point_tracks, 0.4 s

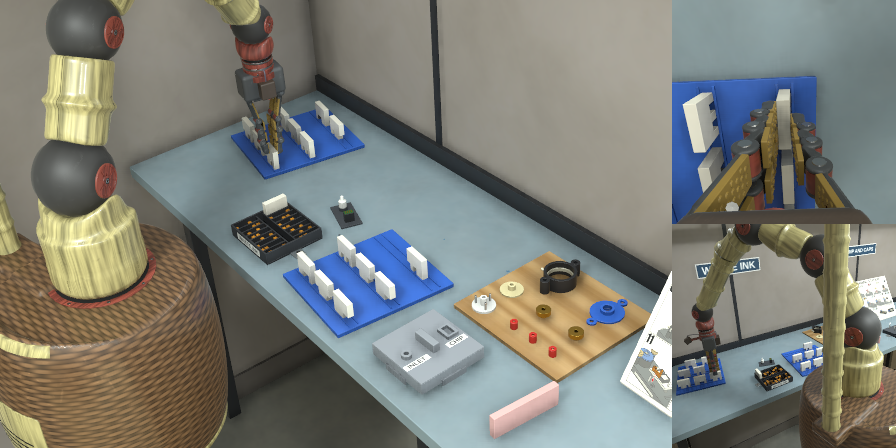R -141 -173 2216, 10 81 57, -90 32 -29, 11. Base. Camera 1171, -9 -82 -57
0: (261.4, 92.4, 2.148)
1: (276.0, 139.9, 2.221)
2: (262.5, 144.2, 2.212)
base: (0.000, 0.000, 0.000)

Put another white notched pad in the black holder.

0: (258.3, 76.7, 2.123)
1: (272.0, 125.4, 2.196)
2: (260.6, 129.6, 2.186)
